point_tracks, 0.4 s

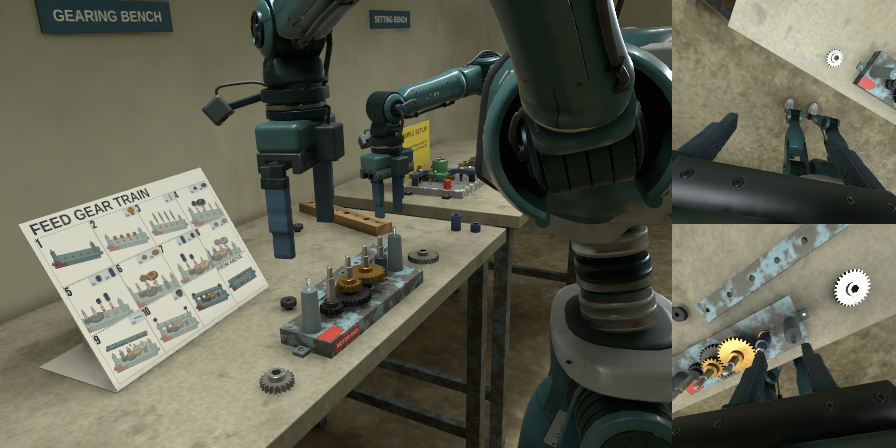R 110 -31 1142, 6 95 30, 74 -25 62, 43. L -33 4 605, 6 95 30, 32 -31 90, 110. Base. Camera 492, -6 -95 -30
0: (386.0, 151.0, 1.105)
1: (377.2, 211.7, 1.122)
2: (398.2, 204.7, 1.161)
10: (296.3, 116.9, 0.569)
11: (325.3, 209.9, 0.664)
12: (281.3, 247.3, 0.547)
base: (0.000, 0.000, 0.000)

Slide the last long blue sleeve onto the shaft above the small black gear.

0: (407.1, 148.4, 1.187)
1: (397.7, 204.8, 1.206)
2: (419.0, 199.0, 1.240)
10: (296.6, 116.8, 0.569)
11: (325.5, 209.9, 0.664)
12: (281.5, 247.2, 0.547)
